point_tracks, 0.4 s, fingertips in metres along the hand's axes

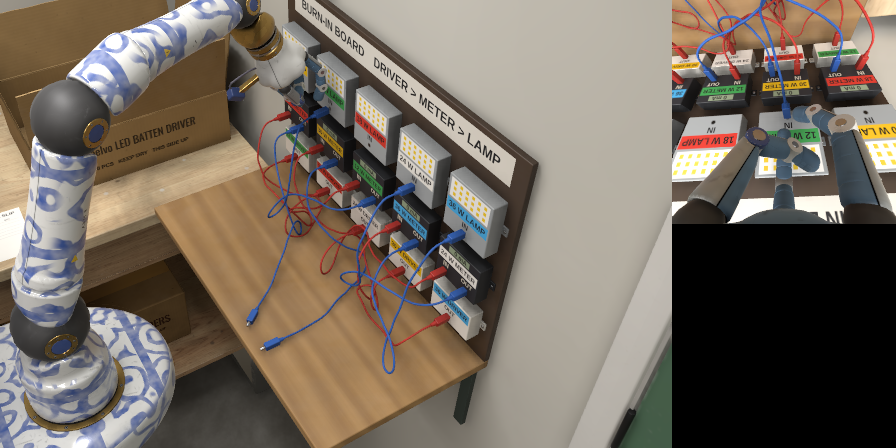R -50 -216 1341, 40 46 79, -2 -86 51, 29, tips 0 28 103, 17 10 146, -17 10 146. Base. Camera 1053, 2 -73 -68
0: (275.3, 57.7, 1.246)
1: (306.7, 111.7, 1.328)
2: (306.7, 90.0, 1.353)
3 thumb: (0.000, 0.028, 0.103)
4 index: (0.017, 0.010, 0.146)
5 middle: (-0.017, 0.010, 0.146)
base: (0.000, 0.000, 0.000)

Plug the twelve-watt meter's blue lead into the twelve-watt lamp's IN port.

0: (272.7, 59.0, 1.244)
1: (315.9, 103.8, 1.325)
2: (295.3, 98.0, 1.353)
